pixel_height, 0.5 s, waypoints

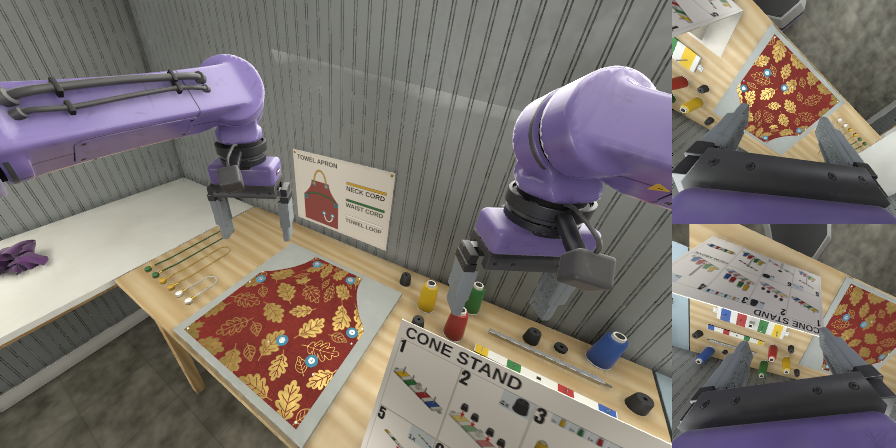R 202 267 232, 0 100 0, -100 0 7, 94. L -134 264 386, 0 100 0, -100 0 7, 94. Base. Head 4 33. Camera 666, 0 55 84, 100 0 0

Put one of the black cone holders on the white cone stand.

R498302398500500500500 L257229403500500500500 B601488354
